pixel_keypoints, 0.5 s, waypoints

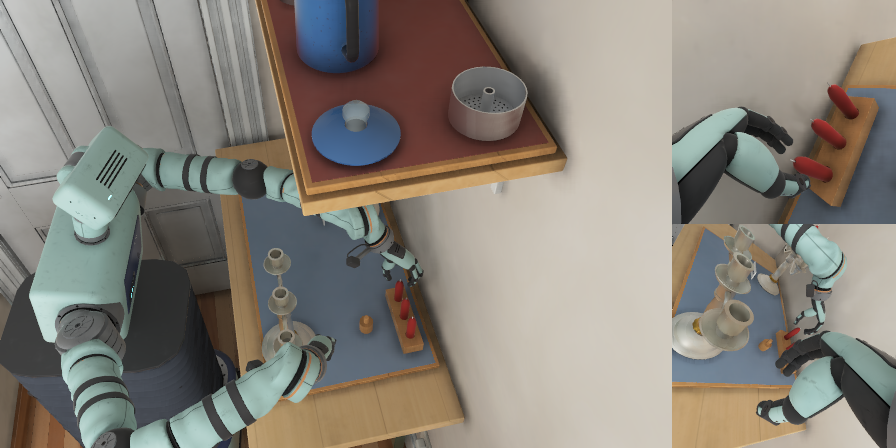R -33 267 1122, 2 63 78, 44 -71 56, 41, tips 13 12 104, 20 66 105, 6 66 105. L 146 125 1371, 2 63 78, -97 -16 16, 36, tips 13 -15 105, 20 -64 105, 5 -64 105. Base. Camera 1273, -3 -63 -78

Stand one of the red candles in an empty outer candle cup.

R478665500473734498490689501t500500500m500500500 L565549524550591522572596523t500499500i501500500 B500500500
